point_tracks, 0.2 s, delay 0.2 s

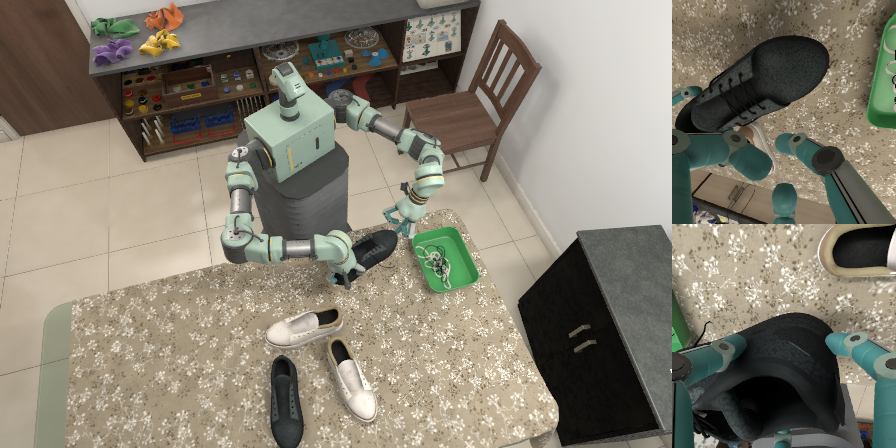R 30 153 1453, 13 37 92, -95 -21 22, 88, tips 0 -46 146, 42 25 147, -53 29 146. L 207 20 1425, -28 65 71, 71 -35 61, 9, tips 0 0 146, 16 -10 109, -17 -9 108. Base. Camera 1564, -1 -52 -85
0: (339.6, 257.7, 1.343)
1: (359.3, 272.0, 1.441)
2: (328.9, 264.7, 1.465)
3: (0.000, -0.046, 0.146)
4: (0.042, 0.025, 0.147)
5: (-0.053, 0.029, 0.146)
10: (412.1, 204.3, 1.340)
11: (400.1, 227.3, 1.434)
12: (394.5, 230.5, 1.416)
13: (0.000, 0.000, 0.146)
14: (0.016, -0.010, 0.109)
15: (-0.017, -0.009, 0.108)
base: (0.000, 0.000, 0.000)

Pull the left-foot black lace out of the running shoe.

0: (339.3, 257.8, 1.342)
1: (357.1, 271.4, 1.442)
2: (330.8, 265.1, 1.463)
3: (-0.001, -0.022, 0.140)
4: (0.017, 0.011, 0.141)
5: (-0.017, 0.005, 0.138)
10: (386.7, 207.5, 1.346)
11: (376.5, 231.2, 1.437)
12: (370.6, 234.3, 1.418)
13: (0.000, -0.001, 0.147)
